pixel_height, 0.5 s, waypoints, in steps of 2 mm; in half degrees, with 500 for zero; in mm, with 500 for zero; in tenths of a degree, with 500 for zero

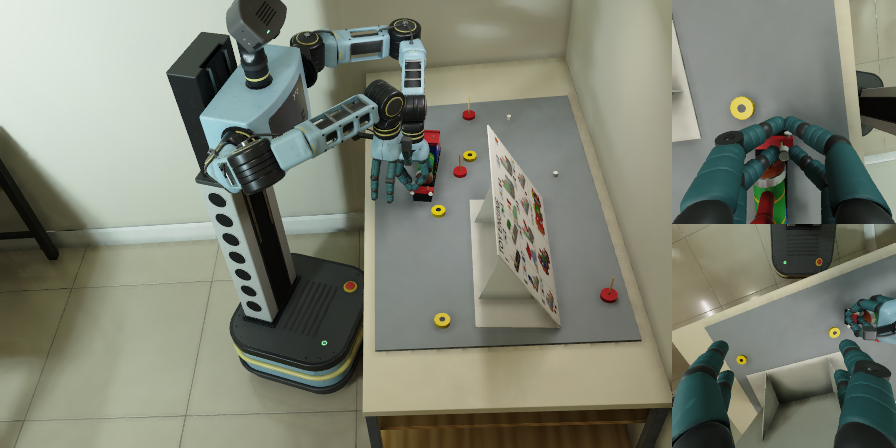R -15 1138 1211, 0 100 0, 37 0 93, 112, tips 19 -66 131, 19 66 131, -19 66 131, -19 -66 131. L 40 1343 1399, -5 98 -20, -97 0 23, 0, tips 19 7 130, 19 -6 130, -19 -12 131, -19 13 131. Base. Camera 2213, -9 72 68, 99 13 0

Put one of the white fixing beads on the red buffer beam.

R390175538500500500500 L413183432500501500501t500499500i500502499m500506498r500494498 B500500500
